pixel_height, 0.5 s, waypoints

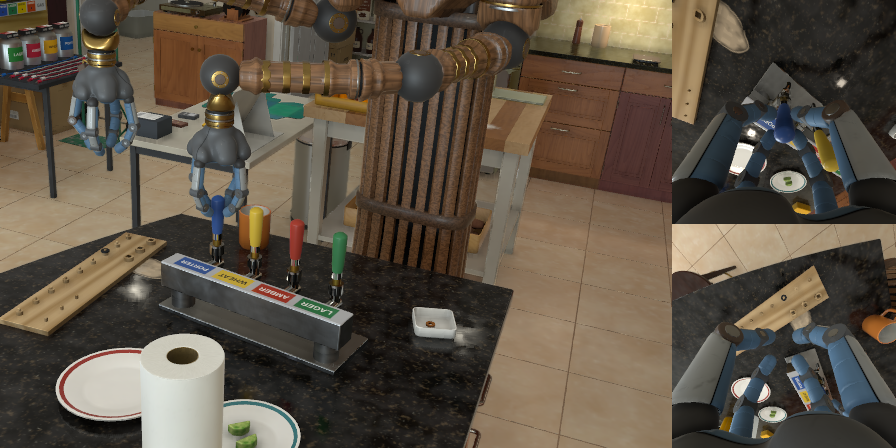R -476 558 1644, 0 100 1, 99 0 -12, 41, tips 0 -31 179, 30 0 179, 0 30 178, -31 0 179. L -204 634 1517, 0 100 0, 56 0 83, 36, tips 0 27 179, 27 0 179, 0 -28 179, -27 0 179. Base. Camera 860, 3 40 92, 100 -8 0

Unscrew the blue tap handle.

R104143303500500500501i500500500m501500500r499500499 L217204227500607500499t500500500i500500500m500500500r499500500 B500500500
